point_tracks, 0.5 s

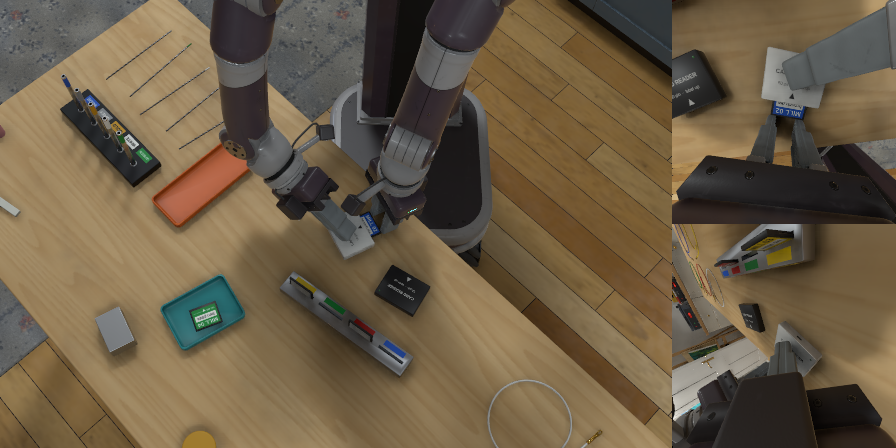R 14 9 1243, 64 64 42, -55 0 84, 0. L 78 -12 1269, -11 45 89, -45 -82 36, 24. Camera 1170, 0 -41 -91
0: (293.1, 178.5, 1.192)
1: (347.4, 228.9, 1.235)
2: (340.4, 228.8, 1.252)
10: (397.1, 178.7, 1.162)
11: (377.3, 204.5, 1.277)
12: (390.3, 227.1, 1.261)

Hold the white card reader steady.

0: (296.6, 179.0, 1.199)
1: (351.0, 229.2, 1.240)
2: (342.0, 228.9, 1.261)
10: (390.1, 181.1, 1.161)
11: (371.2, 207.2, 1.275)
12: (384.2, 229.7, 1.259)
